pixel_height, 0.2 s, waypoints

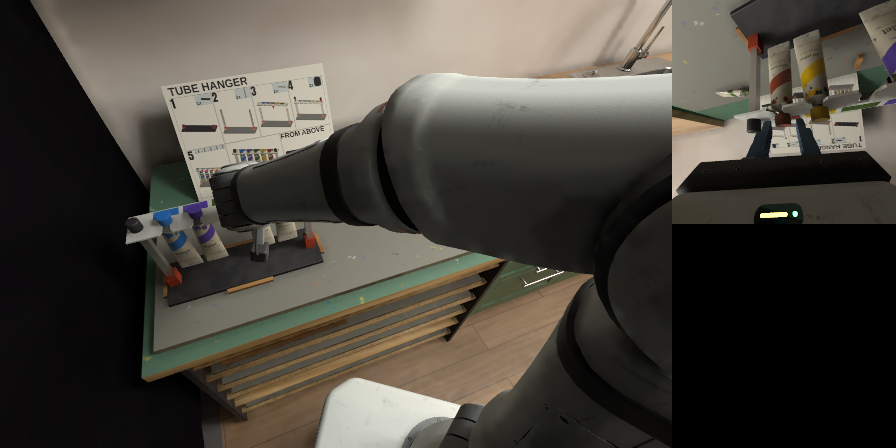R -110 396 431, -3 65 76, -100 0 -4, 34. Base. Head 14 49. Camera 623, 0 76 66, 100 0 0

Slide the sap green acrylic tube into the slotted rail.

R276183250500503503500 B500500500
